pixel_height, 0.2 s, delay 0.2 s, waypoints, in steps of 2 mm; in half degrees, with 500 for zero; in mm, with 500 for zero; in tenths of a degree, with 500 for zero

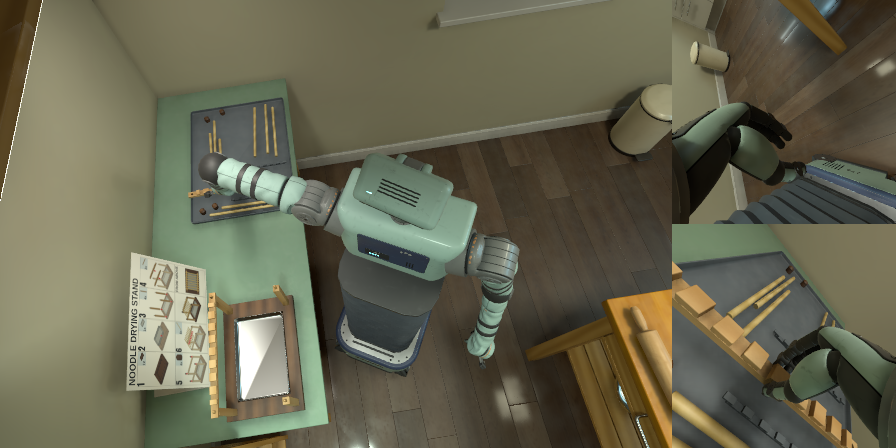R -497 1440 832, 0 100 0, -14 0 99, 16, tips 13 21 106, 19 49 105, 4 51 105. L 420 1745 284, -39 92 10, -80 -28 -53, 30, tips 13 -18 104, 17 -61 105, 3 -60 105. Base. Camera 2300, -6 91 41, 100 6 0

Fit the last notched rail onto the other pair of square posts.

R232185437499500500485t501507499i499494498m500499500 L470337278500500500499t500500500 B500500500
